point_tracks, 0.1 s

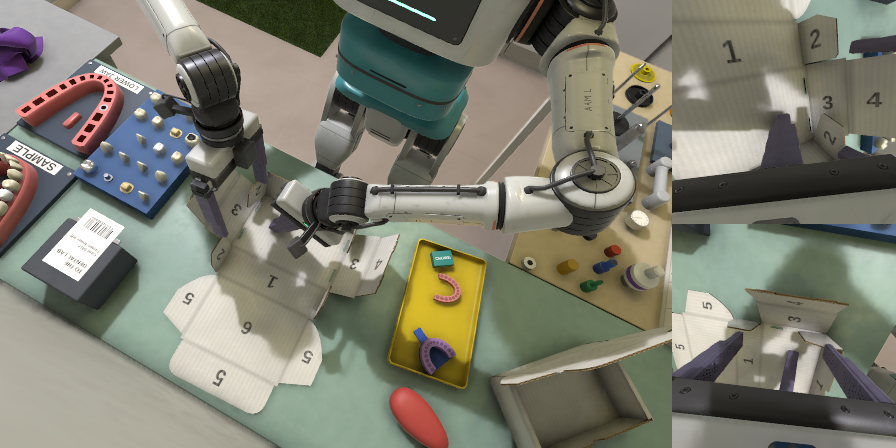R -176 -41 693, -4 57 82, 41 -74 53, 128. L -121 2 761, -54 13 83, -72 -58 -38, 0. Camera 1541, 9 -40 -91
0: (227.9, 154.8, 0.594)
1: (217.7, 230.7, 0.654)
2: (261.2, 174.3, 0.732)
10: (304.0, 215.5, 0.661)
11: (272.3, 221.4, 0.757)
12: (279.9, 227.0, 0.765)

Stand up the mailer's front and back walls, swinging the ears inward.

0: (219.3, 169.5, 0.592)
1: (209.3, 244.1, 0.652)
2: (254.3, 186.2, 0.730)
10: (303.8, 218.2, 0.677)
11: (274.1, 223.6, 0.774)
12: (281.7, 229.0, 0.781)
